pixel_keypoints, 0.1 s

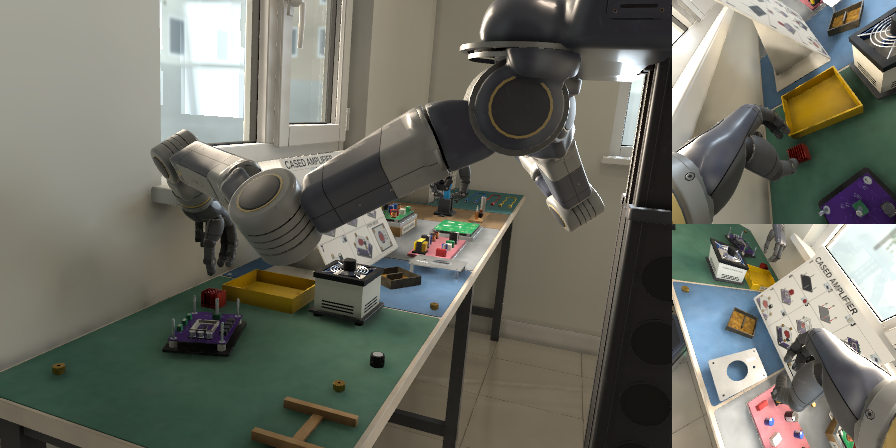R 273 -59 1389, -13 97 20, -96 -7 -28, 10, tips 18 29 107, 17 65 108, 6 44 74, -10 40 66, -21 39 59. L -219 74 1048, -4 98 20, -23 19 -95, 41, tips 15 -19 125, 24 -75 125, 7 -75 125, -10 -40 66, -21 -39 59. Base. Camera 386, 5 -98 -21

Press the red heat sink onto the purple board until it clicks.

R617391500613464499604462501t500499499i500500500m500500500r500500500l500500500 L379479507370580505388566509t500500500i501500500m500500500r500500500l500501500 B500500500
